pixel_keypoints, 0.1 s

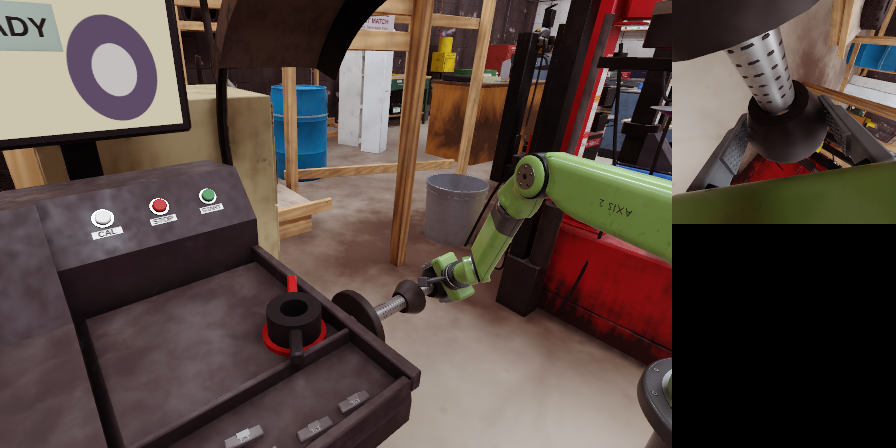R 270 160 1014, -11 27 95, -43 -88 20, 86. Camera 1243, 2 -91 -42

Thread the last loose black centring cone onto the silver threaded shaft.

R615577497604608500589565496
